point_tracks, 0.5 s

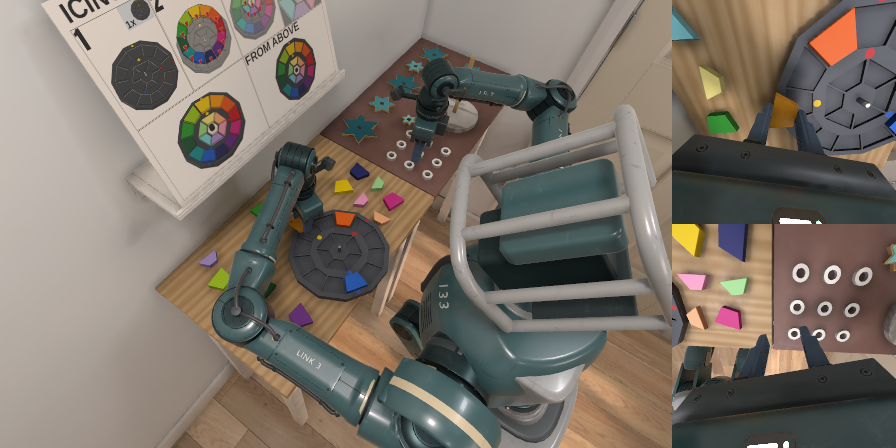R 203 -181 981, -3 54 84, 34 -78 52, 43. L -78 -8 924, -2 53 84, 55 71 -44, 32. Base. Camera 819, 2 -54 -84
0: (428.7, 111.5, 0.880)
1: (414.5, 158.4, 0.965)
2: (420.5, 140.7, 0.997)
10: (298.9, 188.2, 0.823)
11: (307.4, 227.7, 0.913)
12: (295.9, 211.7, 0.935)
base: (0.000, 0.000, 0.000)

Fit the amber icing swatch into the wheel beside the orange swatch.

0: (428.7, 111.5, 0.880)
1: (414.5, 158.3, 0.965)
2: (420.5, 140.7, 0.997)
10: (325.3, 182.0, 0.828)
11: (329.4, 222.2, 0.917)
12: (321.7, 206.0, 0.941)
